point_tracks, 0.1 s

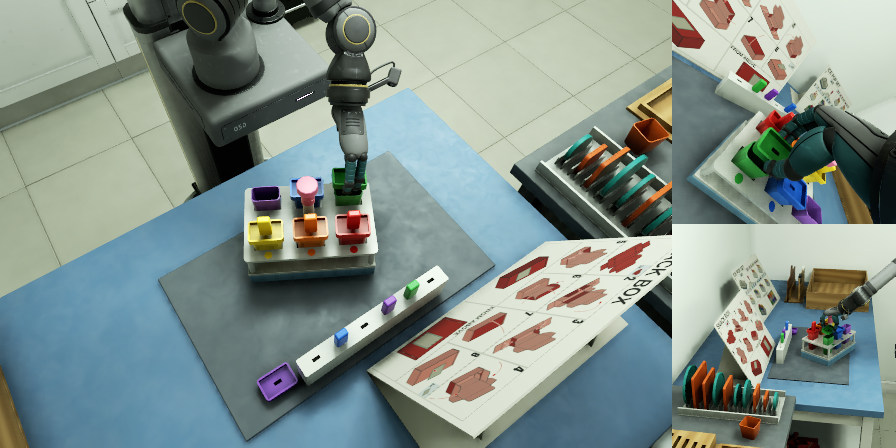R 24 -79 769, -10 63 77, 7 78 -62, 33, tips 12 17 104, 18 62 105, 3 62 105. Base. Camera 785, 2 -50 -87
0: (359.5, 115.7, 0.676)
1: (348.0, 163.3, 0.785)
2: (351.1, 186.7, 0.752)
3: (0.012, 0.017, 0.104)
4: (0.018, 0.062, 0.105)
5: (0.003, 0.062, 0.105)
base: (0.000, 0.000, 0.000)

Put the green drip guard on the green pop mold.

0: (357.8, 119.4, 0.683)
1: (347.5, 169.8, 0.788)
2: (349.6, 186.3, 0.764)
3: (0.014, 0.031, 0.102)
4: (0.017, 0.052, 0.104)
5: (0.004, 0.057, 0.104)
